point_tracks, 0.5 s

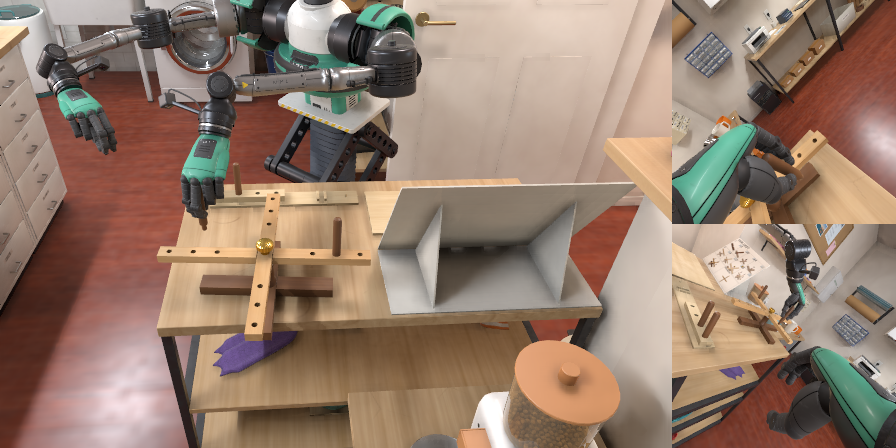R -520 -175 1203, 20 91 37, 63 17 -75, 44, tips 15 17 125, 24 77 125, 6 77 125, -10 40 66, -21 39 59. L -253 -30 1008, -5 82 57, 18 -55 81, 9, tips 15 -34 125, 24 -58 126, 6 -58 125, -10 -42 59, -22 -40 54. Base. Camera 757, 3 -80 -61
0: (83.1, 91.8, 1.158)
1: (98.8, 144.3, 1.227)
2: (107.7, 146.0, 1.179)
3: (0.015, 0.017, 0.125)
4: (0.024, 0.077, 0.125)
5: (0.006, 0.077, 0.125)
6: (-0.010, 0.040, 0.066)
7: (-0.021, 0.039, 0.059)
10: (194.1, 149.5, 0.939)
11: (203.4, 202.9, 1.019)
12: (197.4, 211.1, 0.996)
13: (0.015, -0.034, 0.125)
14: (0.024, -0.058, 0.126)
15: (0.006, -0.058, 0.125)
16: (-0.010, -0.042, 0.059)
17: (-0.022, -0.040, 0.054)
base: (0.000, 0.000, 0.000)

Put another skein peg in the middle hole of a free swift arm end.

0: (83.0, 91.7, 1.158)
1: (98.8, 144.3, 1.227)
2: (107.6, 146.0, 1.179)
10: (182.1, 166.4, 0.909)
11: (190.6, 222.1, 0.984)
12: (186.2, 228.0, 0.967)
13: (0.016, -0.039, 0.123)
14: (0.023, -0.054, 0.124)
15: (0.006, -0.056, 0.124)
16: (-0.010, -0.041, 0.062)
17: (-0.021, -0.040, 0.056)
